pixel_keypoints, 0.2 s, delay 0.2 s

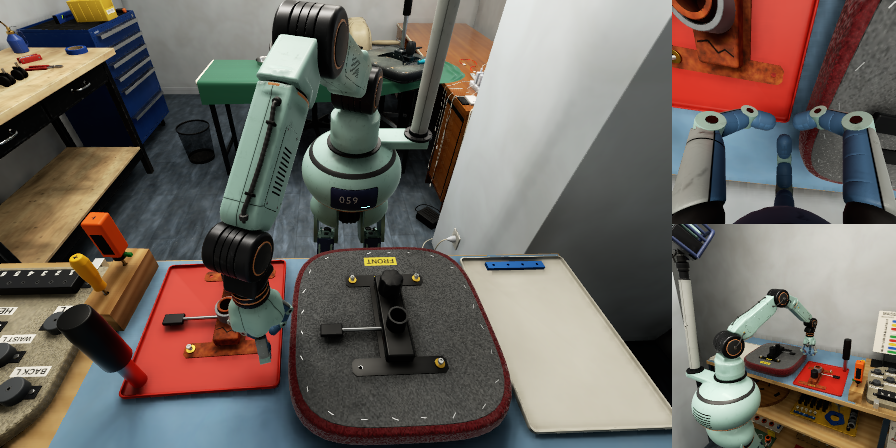R -136 222 616, -1 73 68, 96 19 -20, 22, tips 0 -19 132, 16 10 132, -16 10 133. Base. Camera 679, 1 -73 -68

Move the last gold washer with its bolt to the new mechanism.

R366620544372668534392673540i499499499m500500500 B500500500
